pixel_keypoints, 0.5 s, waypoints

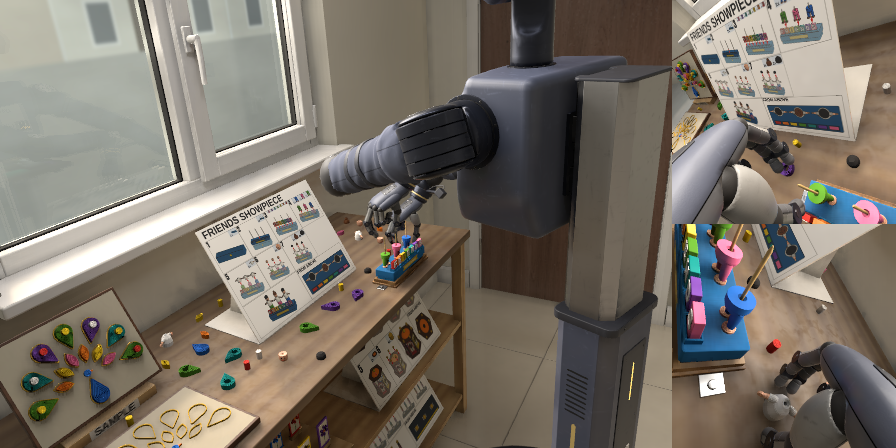R 218 54 1682, 10 93 36, -96 19 -21, 44, tips 15 17 124, 24 76 125, 6 76 125, -10 40 66, -22 39 60. L 130 17 1444, 7 92 37, 98 -14 15, 36, tips 15 -22 124, 24 -73 126, 7 -72 126, -10 -40 66, -21 -39 60. Base. Camera 1443, -10 -93 -36

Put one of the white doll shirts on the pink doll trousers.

R566473501574524500563528502t500512500i500488500m500488500r500500499l501500499 L545444500556505499538509500t500500500i500500500m500500500r500500500l500500500 B500500500
